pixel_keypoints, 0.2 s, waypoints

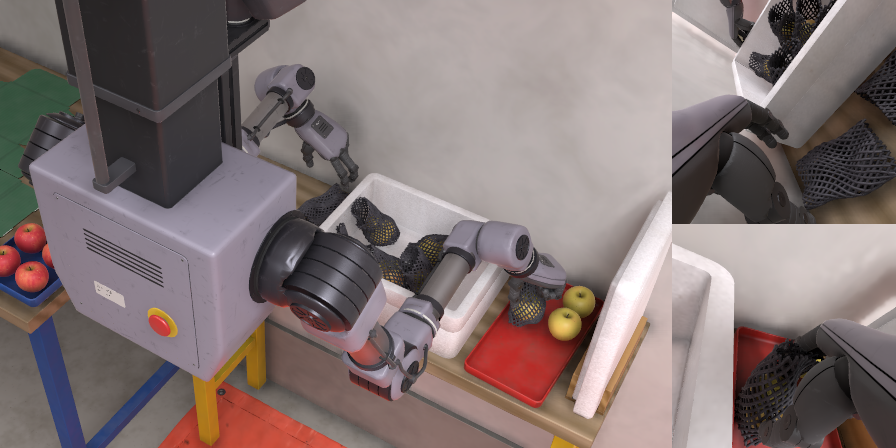R 370 137 1789, -3 73 68, 89 -29 34, 52, tips 15 12 124, 23 79 126, 5 78 125, -11 40 66, -27 38 60. L -15 -110 1973, 12 56 82, -82 -41 39, 82, tips 15 2 124, 25 -95 125, 5 -95 125, -11 -40 66, -27 -38 59. Base. Camera 1376, 3 -73 -69

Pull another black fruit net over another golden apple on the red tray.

R702544504678618505704603502t501501500i500499500m500499500r500500500l500500500 L484366500473407499511434501t500500500i500500500m500501500r500500499l500500500
